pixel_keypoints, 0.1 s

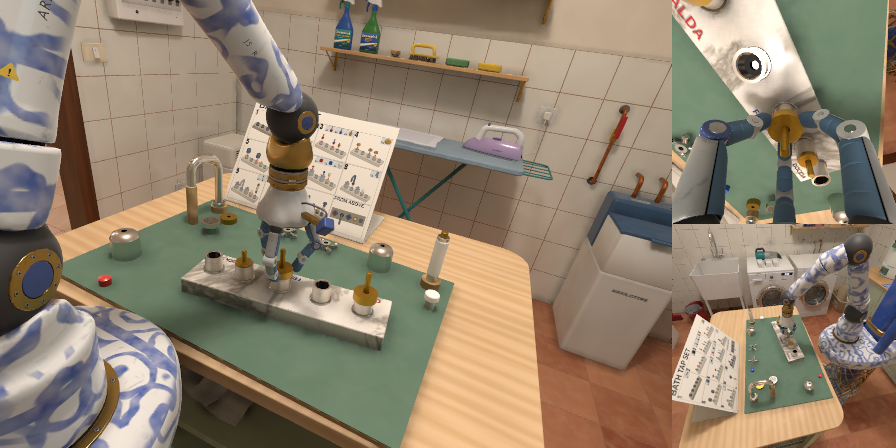R -93 71 638, -13 89 44, -95 1 -30, 34, tips 0 -24 145, 24 14 146, -20 12 146. Base. Camera 440, 13 -89 -44

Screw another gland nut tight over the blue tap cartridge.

R450466500457565483435557517t500513495i482488491m518488491 B500500500
